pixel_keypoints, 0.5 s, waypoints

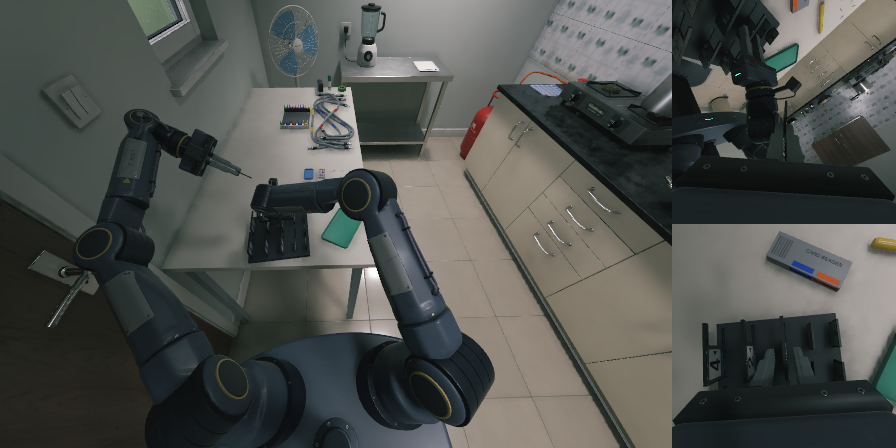R -205 -15 831, -6 23 97, 99 -10 8, 26. L -282 -150 627, 87 39 31, 42 -91 -3, 2. Camera 702, 0 -61 -79

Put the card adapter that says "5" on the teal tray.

R438481525443495523448494520 L354387500400416500399422499
